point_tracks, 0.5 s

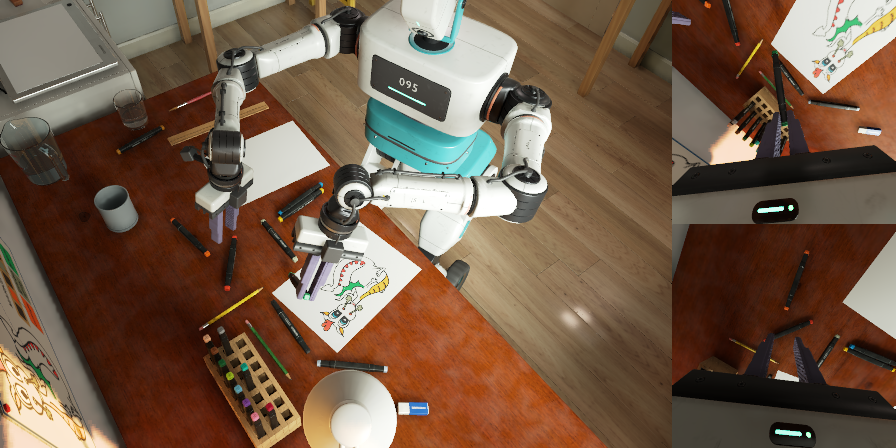R -250 14 1218, -18 61 77, 53 -60 60, 37. L -57 132 1064, -33 75 57, 93 17 31, 13. Base. Camera 1133, 2 -59 -81
0: (223.8, 194.4, 1.126)
1: (214.3, 237.2, 1.202)
2: (231.1, 221.7, 1.235)
10: (325.2, 246.0, 0.995)
11: (313.5, 291.9, 1.069)
12: (297.5, 289.7, 1.059)
base: (0.000, 0.000, 0.000)

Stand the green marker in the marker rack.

0: (203.1, 207.6, 1.172)
1: (191.1, 237.5, 1.264)
2: (210.0, 223.2, 1.291)
10: (312.7, 249.2, 0.985)
11: (292.0, 298.6, 1.043)
12: (282.5, 294.1, 1.042)
